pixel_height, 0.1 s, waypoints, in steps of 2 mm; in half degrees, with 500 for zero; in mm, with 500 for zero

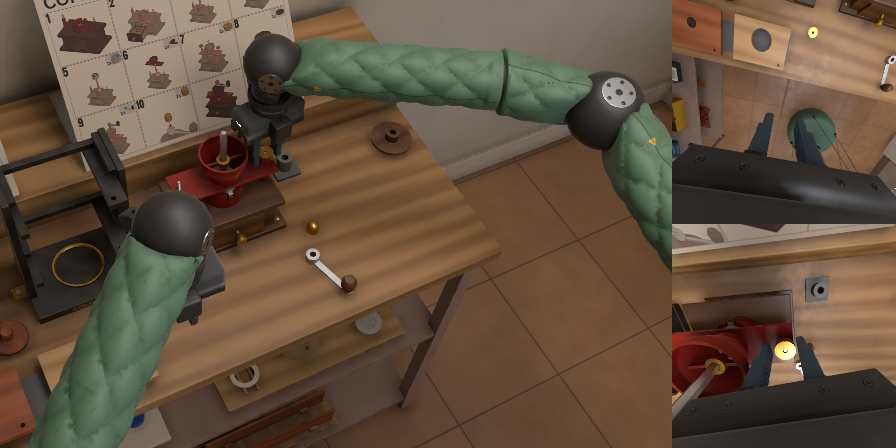R 20 1130 924, 0 100 0, 80 0 60, 34. L -82 1003 531, -1 100 0, 88 0 47, 30. Camera 2065, 10 82 57, 99 -12 0

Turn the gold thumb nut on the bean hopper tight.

R264151468500446500500 L176319531500499499500
